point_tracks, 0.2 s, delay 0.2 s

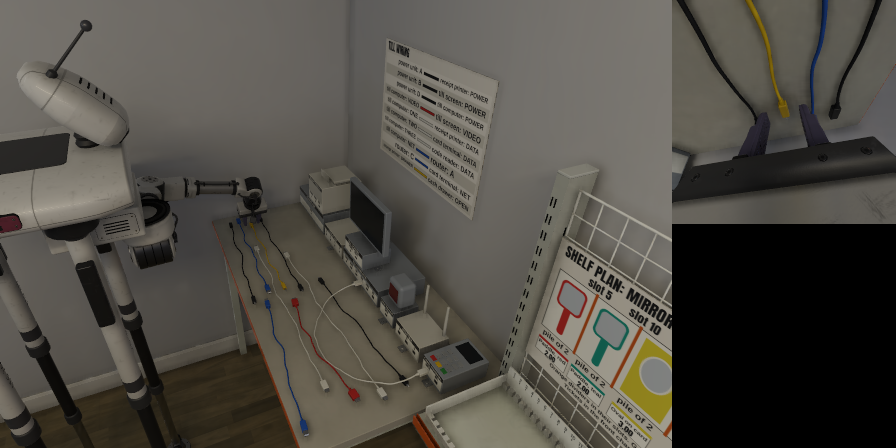R -347 -11 1883, -17 55 81, -92 22 -34, 42. Base. Camera 1850, 0 -84 -55
0: (251.2, 203.1, 1.785)
1: (257.9, 218.7, 1.893)
2: (243.2, 221.9, 1.872)
base: (0.000, 0.000, 0.000)

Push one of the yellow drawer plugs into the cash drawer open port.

0: (251.1, 205.6, 1.799)
1: (255.4, 221.4, 1.904)
2: (245.8, 223.6, 1.891)
